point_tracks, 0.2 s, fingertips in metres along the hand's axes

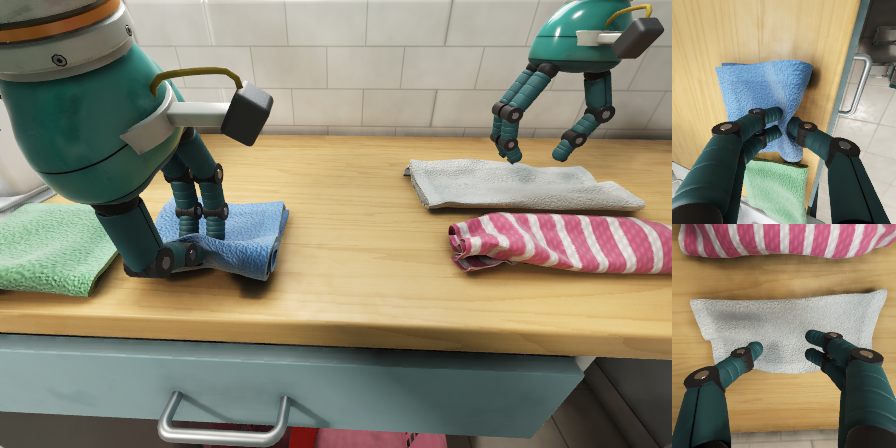R 254 -95 360, -2 84 54, -100 -3 1, 46, tips 0 -32 145, 12 31 147, -12 31 147. L -117 13 239, -1 60 80, -4 80 -60, 3, tips 0 11 145, 12 -9 147, -12 -8 146. Base. Head 0 33. Camera 1062, 0 -84 -54
0: (582.9, 33.0, 0.295)
1: (562.7, 148.0, 0.360)
2: (509.7, 146.7, 0.360)
3 thumb: (0.000, -0.032, 0.145)
4 index: (0.012, 0.031, 0.147)
5 middle: (-0.012, 0.031, 0.147)
10: (103.0, 105.8, 0.143)
11: (190.4, 250.5, 0.232)
12: (199.6, 227.6, 0.246)
13 thumb: (0.000, 0.011, 0.145)
14 index: (0.012, -0.009, 0.147)
15 middle: (-0.012, -0.008, 0.146)
base: (0.000, 0.000, 0.000)
head: (0.000, 0.576)

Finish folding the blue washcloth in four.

0: (582.7, 34.1, 0.295)
1: (562.6, 148.8, 0.360)
2: (509.2, 147.3, 0.361)
4 index: (0.012, 0.032, 0.147)
5 middle: (-0.012, 0.032, 0.147)
10: (96.8, 126.6, 0.139)
11: (189.0, 263.0, 0.230)
12: (197.2, 241.8, 0.242)
13 thumb: (0.000, -0.001, 0.140)
14 index: (0.012, 0.002, 0.142)
15 middle: (-0.012, 0.000, 0.143)
